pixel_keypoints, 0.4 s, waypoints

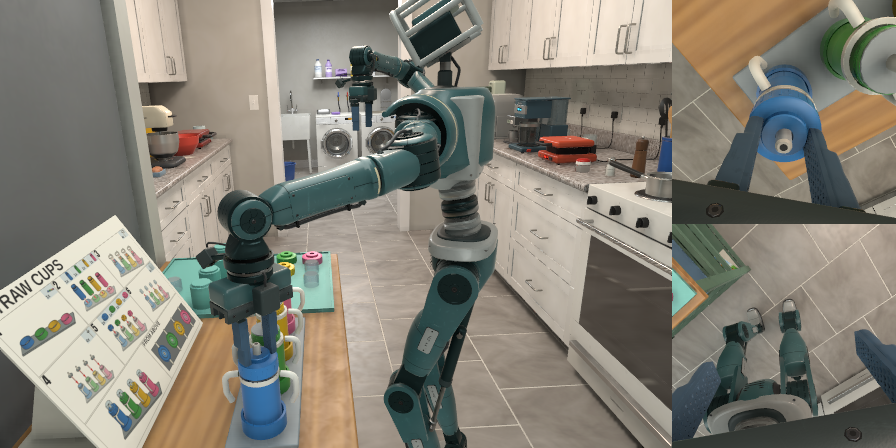R 86 -320 1502, 3 95 30, 39 -29 88, 110. L -116 187 689, 3 95 30, 71 -23 66, 35. Base. Camera 522, -3 -95 -30

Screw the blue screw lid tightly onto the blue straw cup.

R525294499518354499532348499 L414584503434695474409694533 B500500500
